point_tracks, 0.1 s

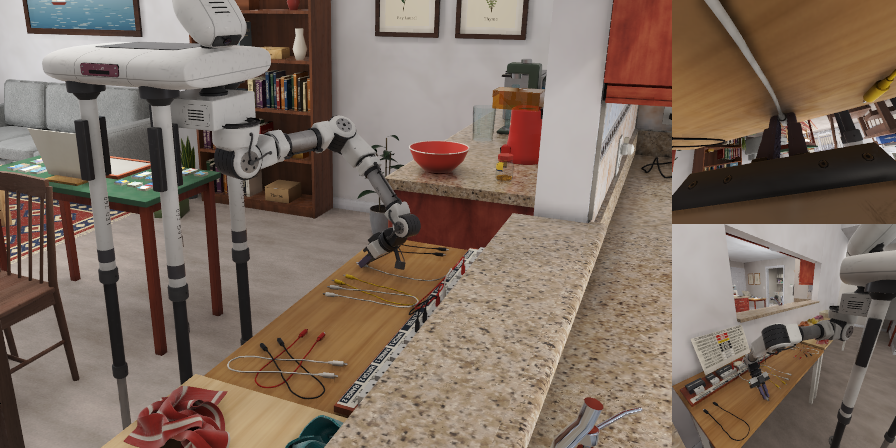R 90 122 2153, -54 52 66, -64 26 -72, 11. Base. Camera 1564, -1 -94 -33
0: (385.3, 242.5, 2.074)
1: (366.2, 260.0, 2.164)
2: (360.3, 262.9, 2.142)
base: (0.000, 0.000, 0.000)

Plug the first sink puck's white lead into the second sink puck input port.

0: (385.2, 239.9, 2.072)
1: (365.3, 258.2, 2.159)
2: (361.4, 260.1, 2.144)
